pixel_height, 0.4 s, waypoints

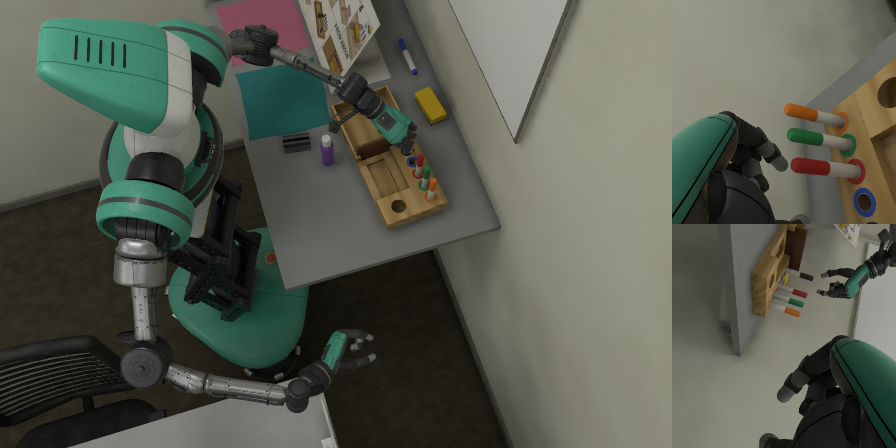R 14 1586 380, 90 42 12, -13 -1 99, 17, tips 15 24 124, 15 69 126, 6 44 74, -10 40 66, -21 39 59. L 115 1580 928, 40 89 21, -60 8 79, 25, tips 15 -20 124, 15 -77 125, 6 -43 74, -10 -40 66, -21 -39 60. Base. Camera 1761, -4 92 40, 100 4 0

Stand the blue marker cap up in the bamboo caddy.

R368346174500500500499t500500500i500500500m500499500r500500500l500499499 L404105182508455501497t501500500i500506500m500500500r500500501l500501500
